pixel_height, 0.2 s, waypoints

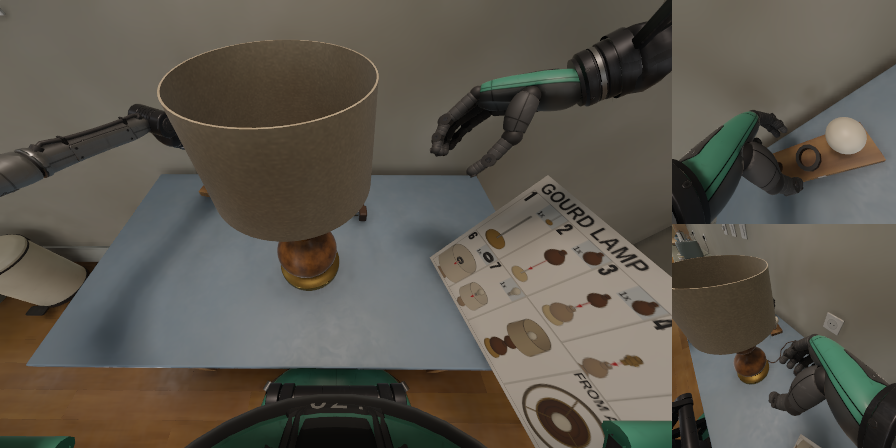R 177 204 276, -47 82 -34, -57 2 82, 47, tips 15 16 124, 21 78 125, 4 78 125, -13 78 122, -27 80 110. L -331 430 536, 8 100 -1, -3 -1 -100, 75, tips 15 -2 124, 24 -91 125, 7 -92 125, -10 -40 66, -21 -39 60. Base. Head 0 45. Camera 550, 0 80 60, 100 0 0

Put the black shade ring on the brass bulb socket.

R456155347500500500501t500500500r500500500l500500499 L229174085501496508499t500500500i500500500m500500500r500500500l500500500 B500500500
